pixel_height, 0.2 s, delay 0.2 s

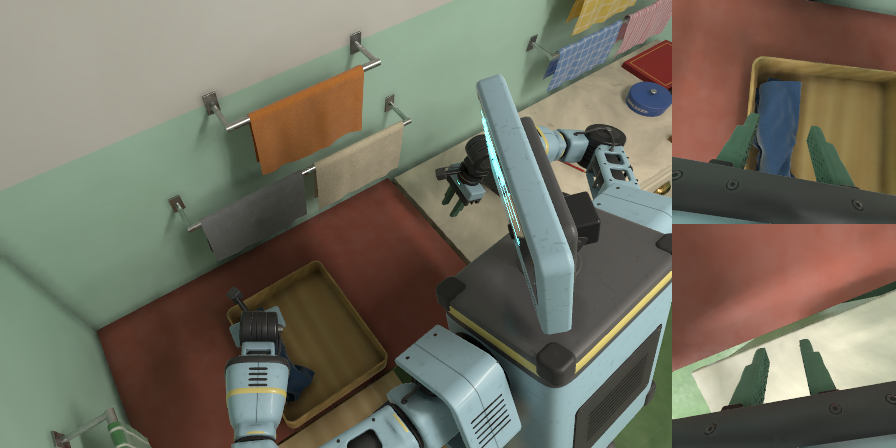R 289 1099 785, -23 97 -8, -38 -1 92, 35. L -219 1064 430, -20 89 41, 90 1 43, 53. Base. Camera 1220, -3 83 55, 100 3 0

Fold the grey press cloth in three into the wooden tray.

R430206140492517526500 L248317165518514507494 B500500500
